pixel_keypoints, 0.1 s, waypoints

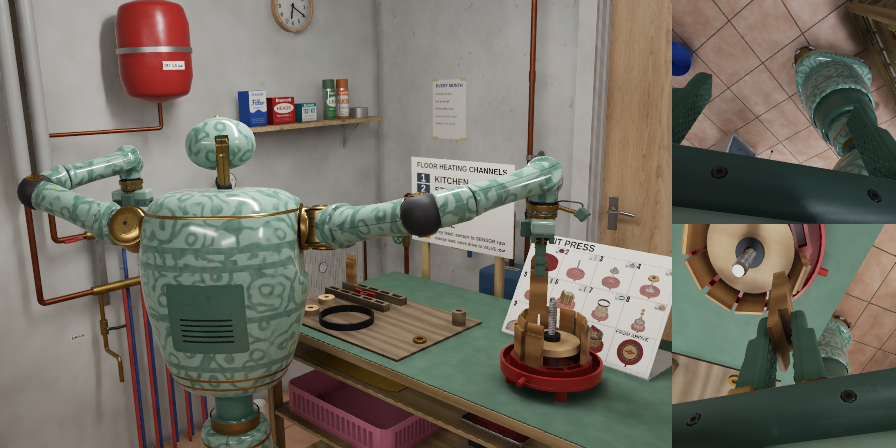R 455 102 1459, 2 98 22, -23 22 -95, 13. L -605 16 1975, 3 98 21, 99 -1 -12, 110. Base. Camera 714, -3 -98 -21

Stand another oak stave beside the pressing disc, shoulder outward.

R713491484711569480711572488 L297448500 B500500500
